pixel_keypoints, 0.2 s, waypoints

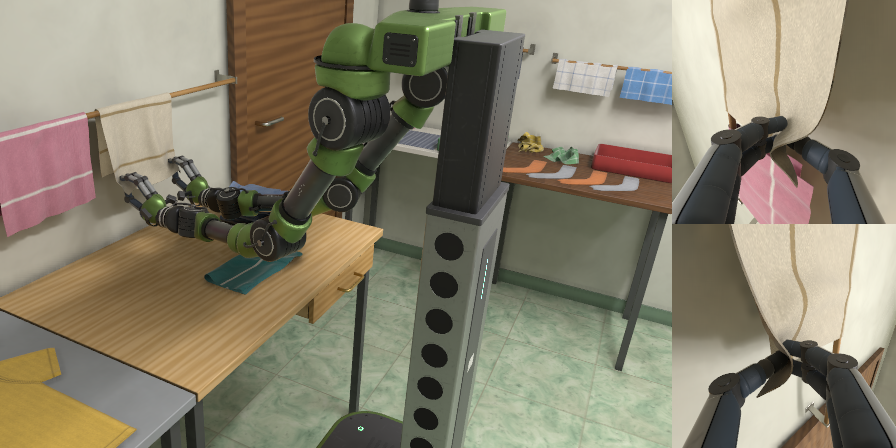R -496 -187 1830, -66 -75 11, 56 -58 -60, 0, tips 0 -4 142, 12 6 144, -12 6 144. L -585 -123 1668, -69 -72 4, -59 60 54, 0, tips 0 4 141, 12 -5 144, -12 -7 144. Base. Camera 1631, 5 -91 -41

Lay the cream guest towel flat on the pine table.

R367444494341403494343397494t500518488i500483491m500484492 L323473492292430492295423492t500483489i500515492m500514493 B500500500
